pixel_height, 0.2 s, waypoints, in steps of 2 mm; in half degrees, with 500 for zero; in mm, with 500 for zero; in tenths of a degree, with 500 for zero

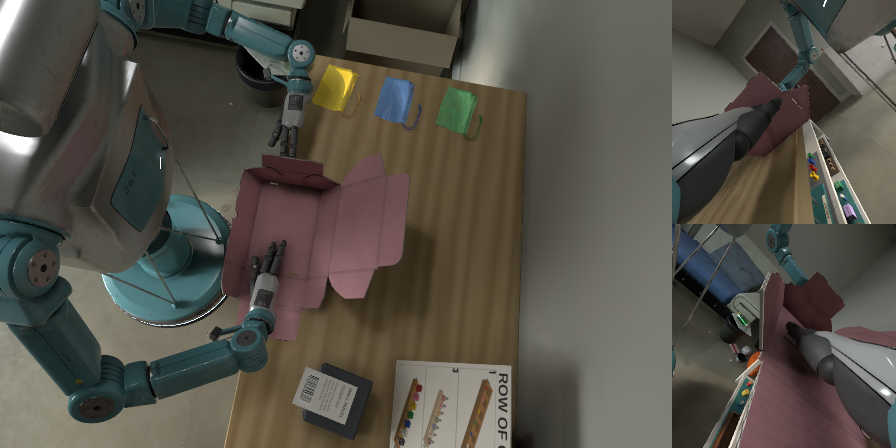R -66 1162 215, 9 95 30, 22 -31 92, 30, tips 55 104 74, 27 143 97, 4 154 101. L -26 1113 554, -2 85 -52, 4 52 85, 30, tips 56 -104 74, 27 -144 97, 4 -156 99. Base. Camera 1919, 8 95 30, 100 -8 0

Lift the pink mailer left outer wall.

R267287372492500504485t500501500i500496504m501472522 L294144416501506500500t500500500i500500500m500500500 B500500500
